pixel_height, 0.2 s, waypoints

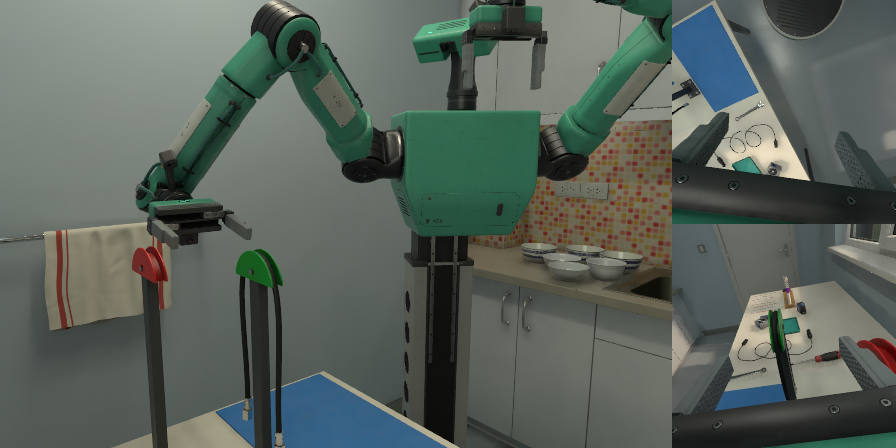R -195 133 750, 62 21 -76, -78 -1 -63, 110. L 290 -112 882, 0 100 0, 100 0 7, 110. Camera 499, 0 15 99, 100 0 0

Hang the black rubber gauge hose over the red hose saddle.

R215245350501499501460 L501081611500500500500
